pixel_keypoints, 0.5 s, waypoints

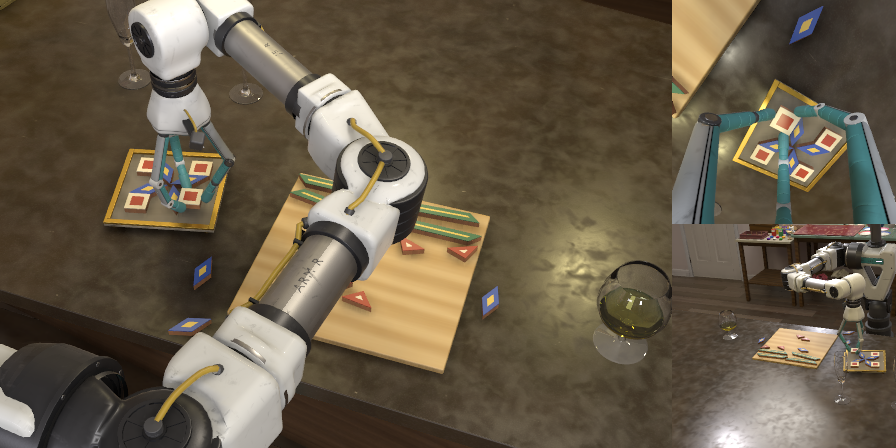R -214 -43 1372, 0 69 72, -100 -7 6, 31, tips 0 -20 199, 21 11 199, -20 11 199. Base. Camera 1820, 0 -70 -72

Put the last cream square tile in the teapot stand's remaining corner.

R347375508369467508345465507t500502500i493499499m507498498 B500500500
